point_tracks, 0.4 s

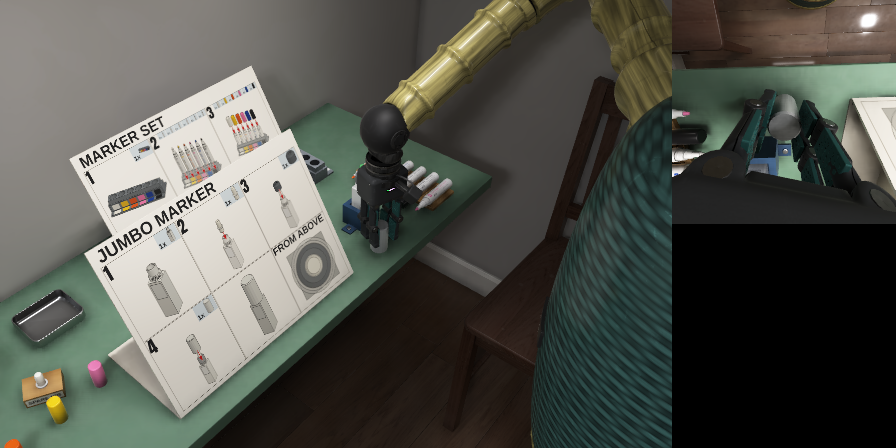R 85 11 1336, 0 76 65, -86 34 -39, 31. Camera 933, 0 -75 -66
0: (381.2, 179.4, 1.257)
1: (389.4, 224.2, 1.346)
2: (367.7, 233.1, 1.326)

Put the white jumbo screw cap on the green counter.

0: (381.2, 179.8, 1.259)
1: (393.8, 222.8, 1.351)
2: (363.0, 235.4, 1.323)
